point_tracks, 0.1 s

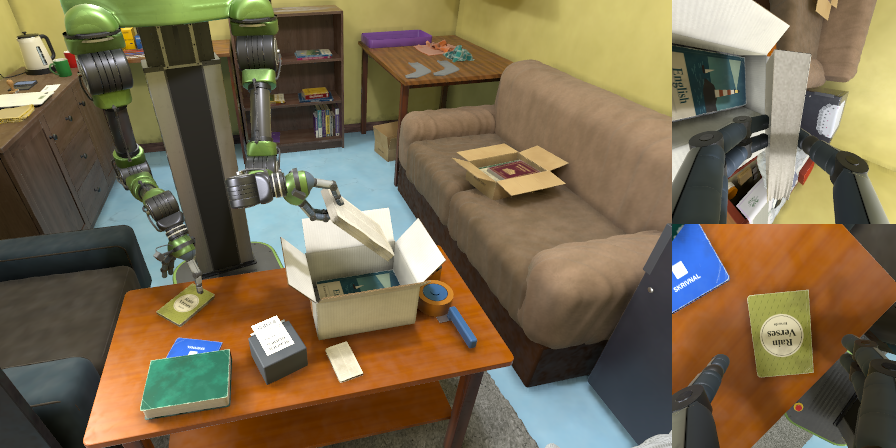R -462 171 1269, -11 90 43, -85 -31 42, 123, tips 0 -70 145, 12 70 146, -12 70 146. L -1 -47 1072, 81 37 46, 56 -73 -39, 18, tips 0 13 144, 12 -22 145, -12 -22 145. Base. Camera 956, -2 -82 -58
0: (180.5, 244.8, 1.218)
1: (199.2, 288.3, 1.239)
2: (166.3, 271.1, 1.299)
3: (0.000, -0.070, 0.145)
4: (0.012, 0.070, 0.146)
5: (-0.012, 0.070, 0.146)
10: (294.7, 185.4, 1.017)
11: (338.8, 199.1, 1.065)
12: (330.5, 210.4, 1.080)
13: (0.000, 0.013, 0.144)
14: (0.012, -0.022, 0.145)
15: (-0.012, -0.022, 0.145)
base: (0.000, 0.000, 0.000)

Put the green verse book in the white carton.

0: (181.4, 249.0, 1.226)
1: (199.9, 292.1, 1.247)
2: (167.2, 274.8, 1.308)
3: (0.000, -0.071, 0.145)
5: (-0.012, 0.069, 0.147)
10: (298.4, 189.2, 1.026)
11: (340.1, 205.3, 1.078)
12: (334.9, 212.0, 1.086)
13: (0.000, -0.011, 0.131)
14: (0.012, -0.004, 0.138)
15: (-0.012, -0.003, 0.138)
